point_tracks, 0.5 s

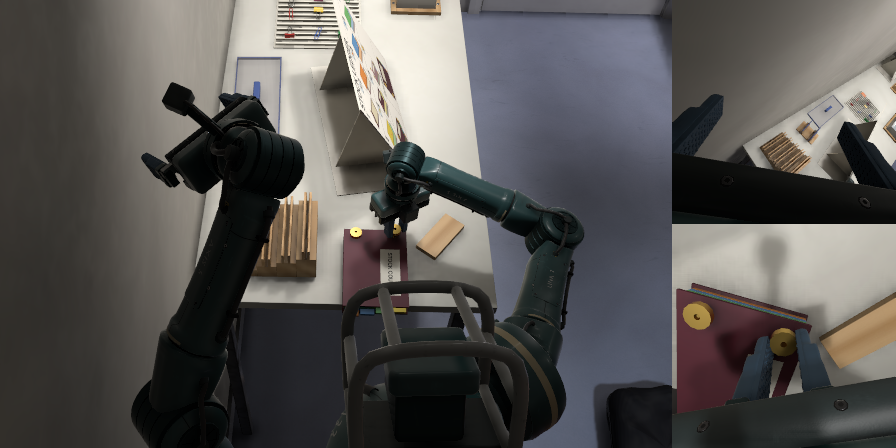R 123 9 1570, -2 59 81, 88 -37 29, 23. L -176 -111 921, -51 -25 82, 73 -64 26, 110. Base. Camera 1331, 1 -59 -81
0: (400.3, 191.3, 1.472)
1: (385.7, 231.2, 1.563)
2: (403.8, 223.4, 1.576)
10: (229.3, 147.4, 0.822)
11: (230.5, 99.0, 0.938)
12: (147.2, 164.0, 0.904)
base: (0.000, 0.000, 0.000)

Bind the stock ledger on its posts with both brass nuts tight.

0: (399.6, 195.1, 1.479)
1: (390.0, 232.6, 1.574)
2: (398.4, 228.9, 1.580)
